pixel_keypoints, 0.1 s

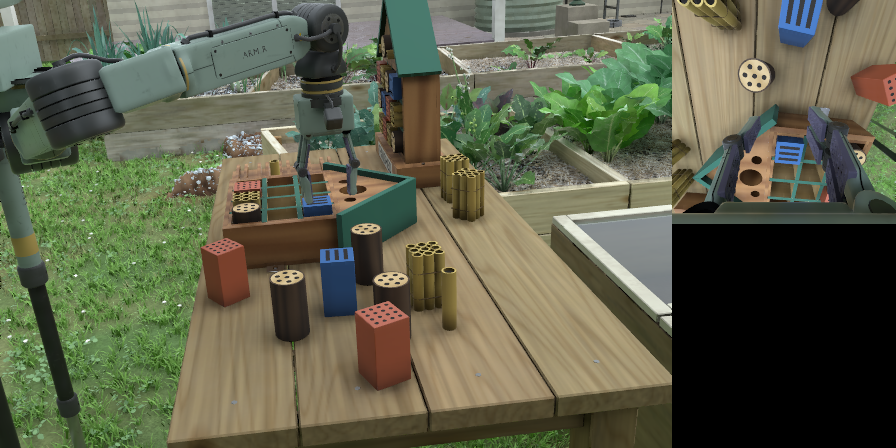R -11 -60 1116, 7 92 38, -98 14 -17, 60. Base. Camera 505, -7 -93 -37

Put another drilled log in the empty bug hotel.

R498341453527451457478462452
